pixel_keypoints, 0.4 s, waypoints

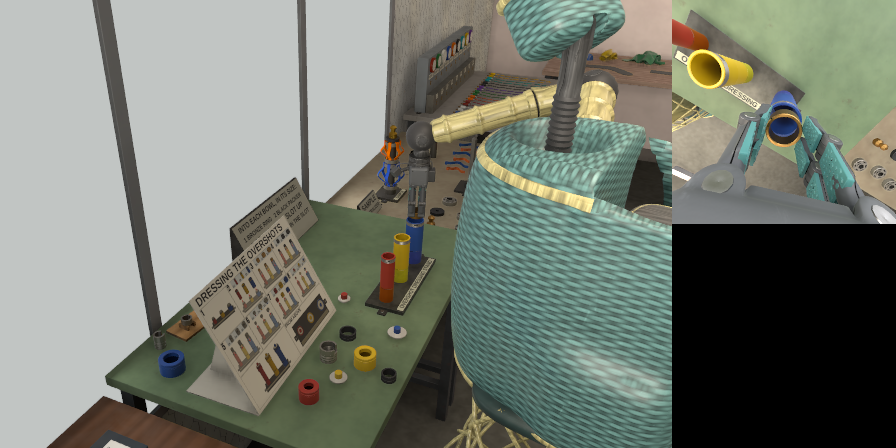R 246 -50 1923, 0 88 48, 11 -47 87, 42. Base. Camera 1064, 0 -88 -47

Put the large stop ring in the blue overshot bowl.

R581422501579482503579470499 B500500500
